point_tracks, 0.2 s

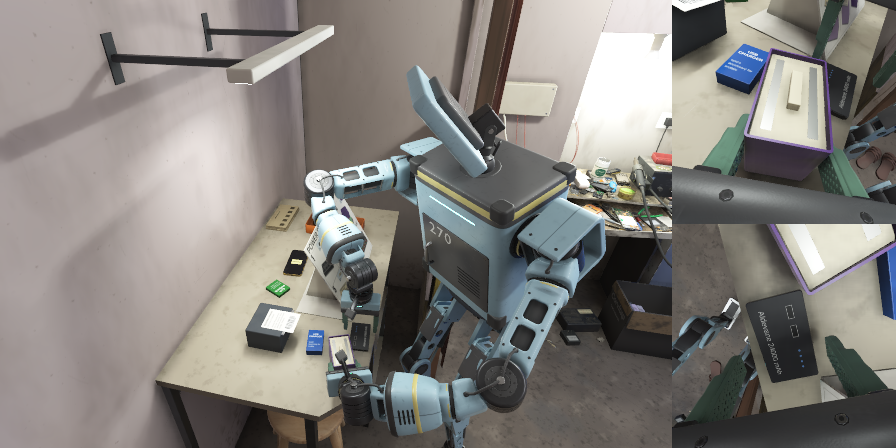R 74 311 1203, 2 84 54, -99 -7 15, 78. L 20 393 1096, -13 -5 99, 99 -8 13, 59. Base. Camera 973, -1 -84 -55
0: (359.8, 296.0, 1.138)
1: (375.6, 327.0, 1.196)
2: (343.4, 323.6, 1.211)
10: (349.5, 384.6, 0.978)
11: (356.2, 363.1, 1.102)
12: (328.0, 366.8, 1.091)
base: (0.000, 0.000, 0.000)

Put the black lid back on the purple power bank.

0: (359.7, 299.2, 1.147)
1: (374.4, 329.6, 1.206)
2: (344.4, 326.6, 1.219)
10: (349.6, 384.7, 0.978)
11: (354.6, 363.3, 1.101)
12: (329.7, 366.6, 1.092)
